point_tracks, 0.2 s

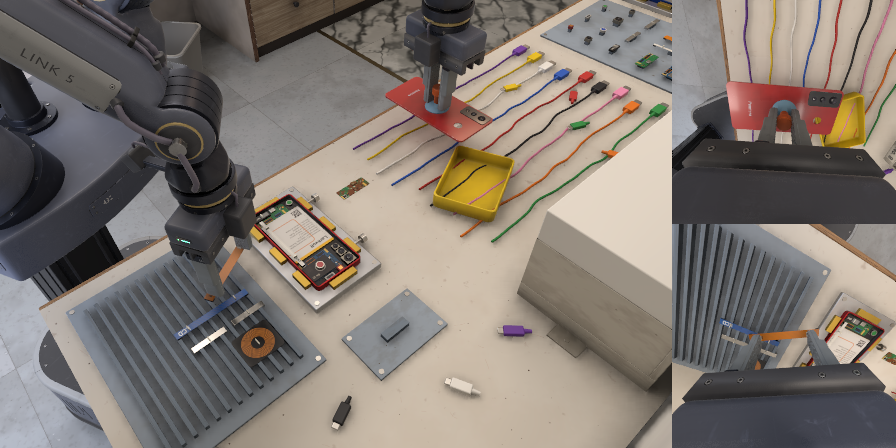R -133 48 667, 4 66 75, 34 -71 61, 66. L 156 -194 824, 5 66 75, 64 55 -53, 18. Camera 1372, -5 -66 -75
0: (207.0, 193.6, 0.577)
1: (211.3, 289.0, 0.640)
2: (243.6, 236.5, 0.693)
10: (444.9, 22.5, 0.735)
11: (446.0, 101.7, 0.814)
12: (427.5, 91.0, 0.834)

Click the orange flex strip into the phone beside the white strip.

0: (235.9, 175.7, 0.595)
1: (252.6, 269.3, 0.658)
2: (253.5, 220.7, 0.711)
10: (445.0, 22.5, 0.735)
11: (441.6, 99.1, 0.819)
12: (431.7, 93.4, 0.830)
